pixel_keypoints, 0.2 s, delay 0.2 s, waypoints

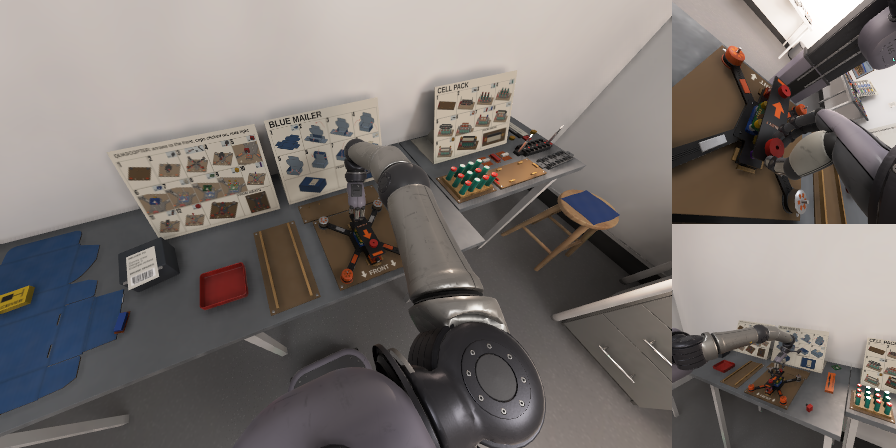R 72 -32 743, 0 57 82, 1 82 -57, 22, tips 11 20 104, 20 55 106, 5 54 105, -8 35 47. Base. Head -22 55. Camera 665, 0 -57 -82

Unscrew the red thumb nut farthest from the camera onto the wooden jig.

R524446500526478497515490503t501497500i500506500m500507500r500499505 B500501500
